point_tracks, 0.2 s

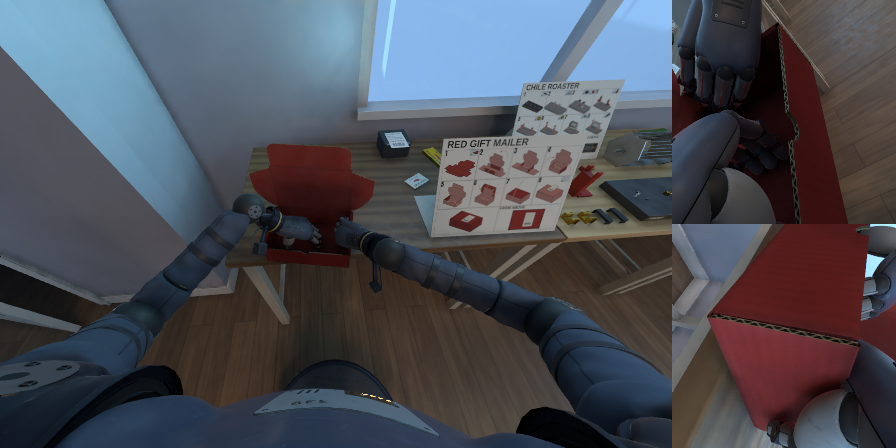R 44 24 711, 13 -24 96, -99 -11 11, 6, tips 12 35 124, 21 56 125, 4 56 125, -12 58 122, -28 59 109. L -100 77 689, 0 60 80, -98 15 -11, 56, tips 12 -14 124, 19 -85 125, 3 -84 125, -12 -85 122, -27 -87 109. Base. Head 5 52. Camera 1405, 0 -62 -78
0: (345.5, 243.1, 0.596)
1: (352.8, 231.2, 0.710)
2: (344.6, 230.2, 0.713)
3: (0.012, 0.035, 0.124)
4: (0.021, 0.056, 0.125)
5: (0.004, 0.056, 0.125)
6: (-0.012, 0.058, 0.122)
7: (-0.028, 0.059, 0.109)
10: (297.2, 224.9, 0.593)
11: (290.0, 250.1, 0.685)
12: (314.6, 246.2, 0.693)
13: (0.012, -0.014, 0.124)
14: (0.019, -0.085, 0.125)
15: (0.003, -0.084, 0.125)
16: (-0.012, -0.085, 0.122)
17: (-0.027, -0.087, 0.109)
base: (0.000, 0.000, 0.000)
head: (0.088, 0.906)

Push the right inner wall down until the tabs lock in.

0: (346.0, 246.5, 0.611)
1: (352.6, 234.1, 0.725)
2: (346.5, 233.5, 0.728)
3: (0.016, 0.043, 0.122)
4: (0.021, 0.053, 0.124)
6: (-0.012, 0.056, 0.121)
10: (297.5, 228.6, 0.605)
11: (289.4, 253.6, 0.694)
12: (314.2, 250.0, 0.704)
13: (0.015, -0.011, 0.124)
14: (0.021, -0.083, 0.125)
15: (0.004, -0.083, 0.125)
16: (-0.013, -0.085, 0.122)
